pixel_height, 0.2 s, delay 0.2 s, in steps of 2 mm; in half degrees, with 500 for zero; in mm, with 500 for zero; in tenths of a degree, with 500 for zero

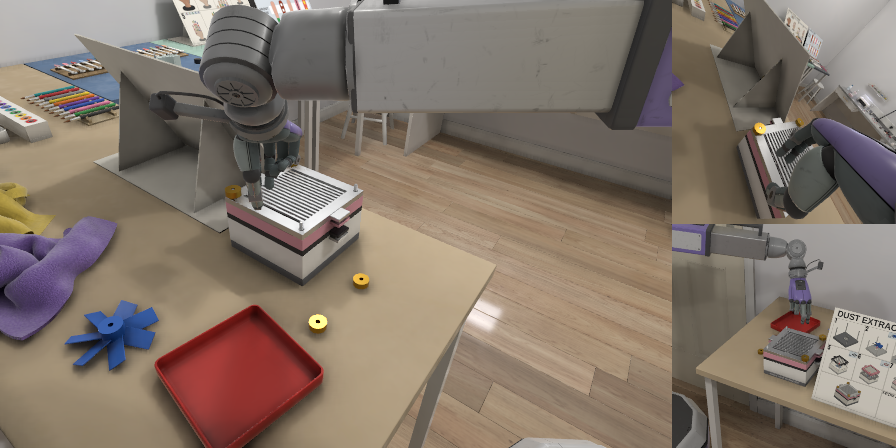R -91 299 492, 0 100 -1, 1 1 100, 37, tips 15 22 122, 24 73 123, 6 73 123, -9 31 78, -18 32 70. Base. Camera 1216, 3 58 81, 100 -5 0

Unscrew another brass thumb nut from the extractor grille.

R230165459501569499499t499500500i500499500m500500500r500500499l501500501 B500500500
